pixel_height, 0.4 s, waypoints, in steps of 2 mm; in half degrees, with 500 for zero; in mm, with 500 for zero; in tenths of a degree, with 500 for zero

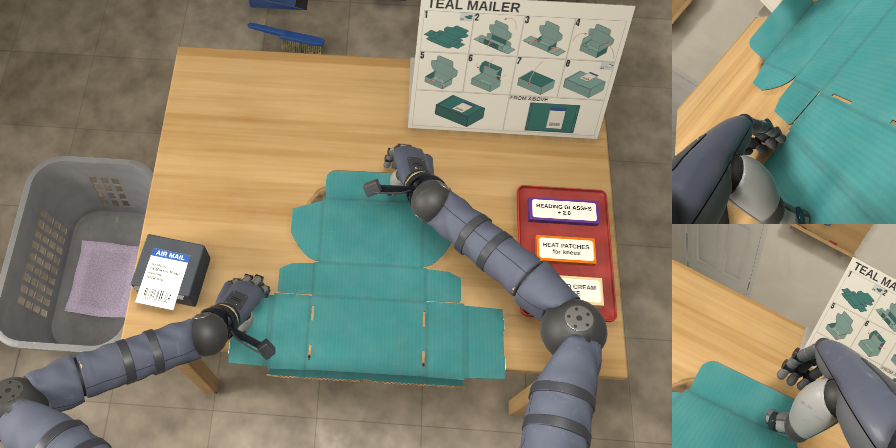R 99 1262 642, -25 96 15, 6 -14 99, 38, tips 15 20 124, 21 74 126, 4 74 125, -13 74 121, -28 76 109. L -175 1369 391, 0 100 0, -37 0 -93, 85, tips 13 5 124, 21 -95 125, 4 -95 125, -12 -96 122, -28 -97 106. Base. Camera 2124, -1 92 39, 100 1 0

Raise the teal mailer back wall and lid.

R386169410482500501499t500500500i500500500m500500500r500500500l500500500 L252315370502500499497t501496501i500500500m500500500r500500500l500500500 B500500500
